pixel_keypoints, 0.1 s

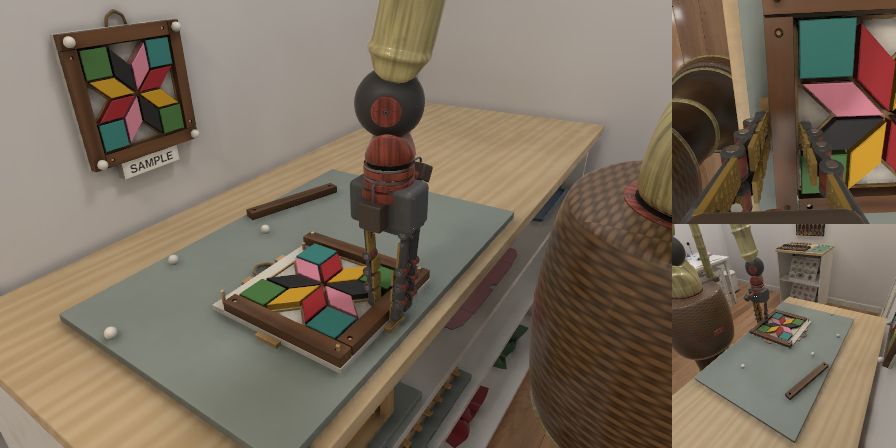R 74 103 716, 4 88 47, -80 -25 54, 31. Base. Camera 477, -4 -89 -46

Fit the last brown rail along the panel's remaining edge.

R552482491566604492535587492 B500500500
